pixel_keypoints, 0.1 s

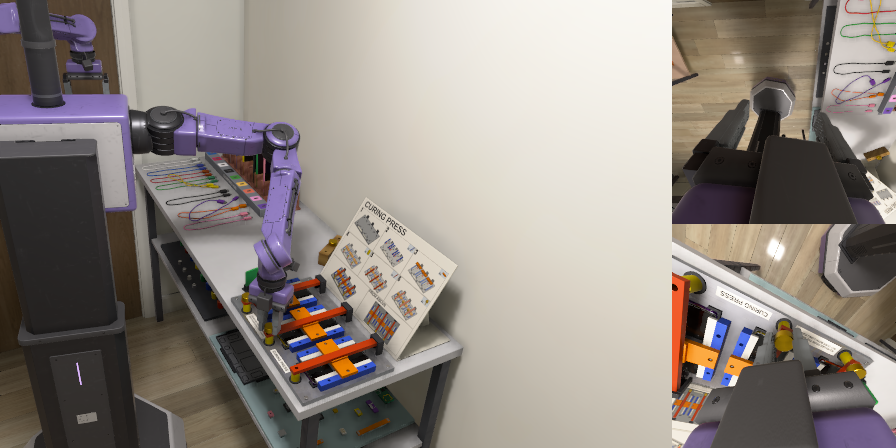R -161 248 1337, -9 87 48, -94 -24 25, 26. L -764 -379 1699, -9 87 48, 94 -8 32, 94. Base. Camera 923, 9 -87 -48

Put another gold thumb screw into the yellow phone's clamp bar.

R435590500435654499432647501 L249257500
